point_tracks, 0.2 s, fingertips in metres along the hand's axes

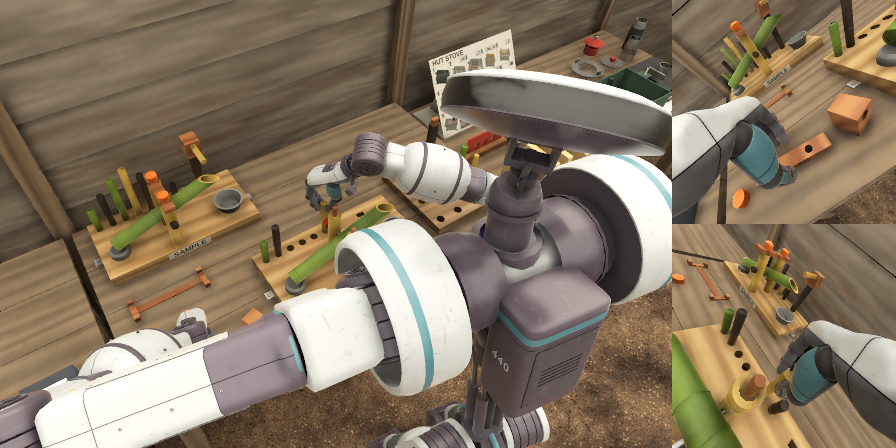R -35 -52 1439, -1 65 76, -89 -35 28, 12, tips 21 41 153, 30 73 154, 6 73 154. L -326 301 1264, -1 65 76, 45 68 -58, 46, tips 21 -24 154, 30 -91 155, 6 -91 155. Base. Camera 1985, 1 -65 -76
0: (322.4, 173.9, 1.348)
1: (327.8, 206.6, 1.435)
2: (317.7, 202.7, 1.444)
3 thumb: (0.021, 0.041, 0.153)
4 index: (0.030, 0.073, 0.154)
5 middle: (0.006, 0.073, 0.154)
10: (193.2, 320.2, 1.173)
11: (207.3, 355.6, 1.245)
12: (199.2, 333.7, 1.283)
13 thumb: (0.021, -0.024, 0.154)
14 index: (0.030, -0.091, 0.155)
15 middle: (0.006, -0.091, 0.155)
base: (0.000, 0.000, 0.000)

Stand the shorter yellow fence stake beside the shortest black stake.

0: (322.6, 177.1, 1.356)
1: (326.1, 208.7, 1.445)
2: (319.8, 206.2, 1.451)
3 thumb: (0.023, 0.055, 0.148)
4 index: (0.029, 0.062, 0.150)
5 middle: (0.006, 0.069, 0.152)
10: (193.3, 320.2, 1.173)
11: (207.3, 355.6, 1.246)
12: (199.3, 333.7, 1.283)
13 thumb: (0.021, -0.024, 0.153)
14 index: (0.029, -0.091, 0.155)
15 middle: (0.006, -0.091, 0.154)
